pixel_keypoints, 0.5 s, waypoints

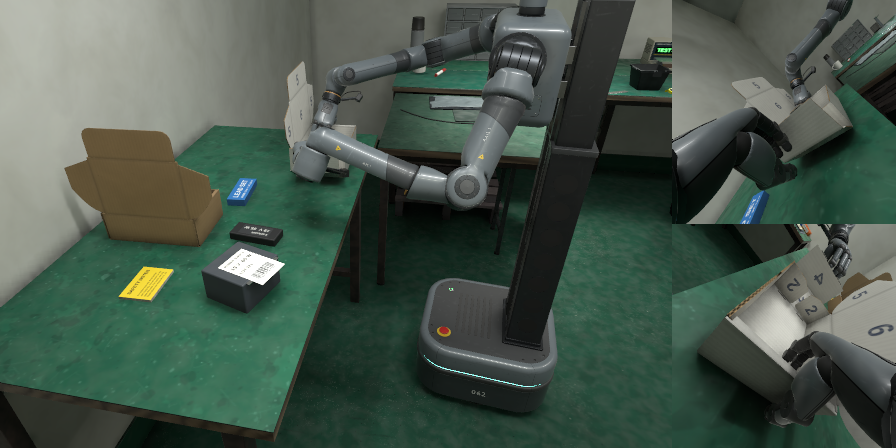R -43 -287 1642, -20 76 61, -27 56 -79, 59, tips 16 7 123, 27 82 124, 6 83 125, -15 78 121. L -79 -155 1314, -15 40 90, 8 91 -40, 19, tips 17 -29 124, 25 -65 125, 6 -65 125, -14 -65 121. Base. Camera 662, -2 -84 -54

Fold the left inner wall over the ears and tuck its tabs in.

R493335503490375500484387506t500501500i500500500m500500500r500500500 L475383510471428508471407510t499500500i500500500m500500500r500500500 B500500500
